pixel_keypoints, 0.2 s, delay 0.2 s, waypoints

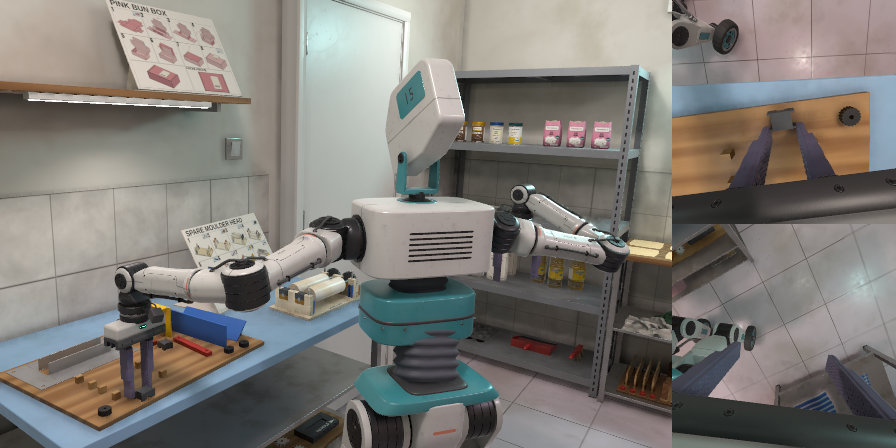R 565 163 1699, -3 98 19, 95 -3 32, 128. L -447 370 1220, -3 98 19, -51 15 -85, 37. Base. Camera 635, 3 -98 -19

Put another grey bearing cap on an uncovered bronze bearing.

R681520500657578500697573500 L302654499295735502312723496 B500500500
